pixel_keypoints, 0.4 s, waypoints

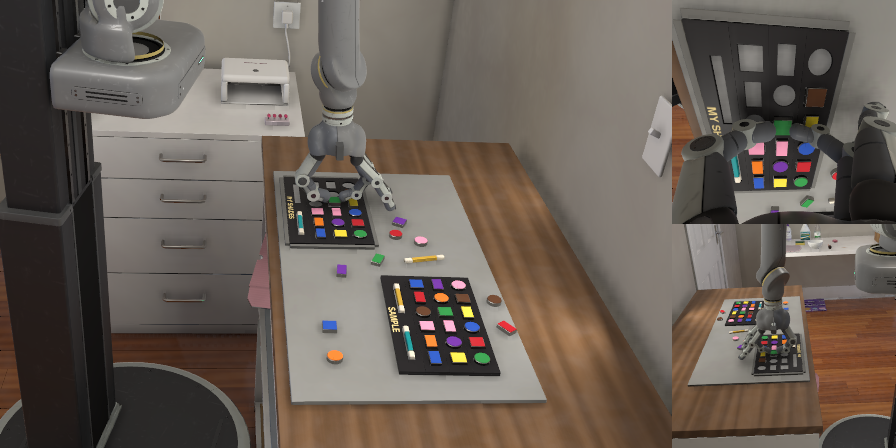R -2 -50 1777, -2 85 52, 100 -3 9, 16, tips 0 -22 158, 30 109 169, 0 17 161, -30 108 169. Base. Camera 899, 8 -85 -52

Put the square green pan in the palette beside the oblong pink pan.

R500385501493465502503464501t500503498i500506495m500495498r500500500 B501500500
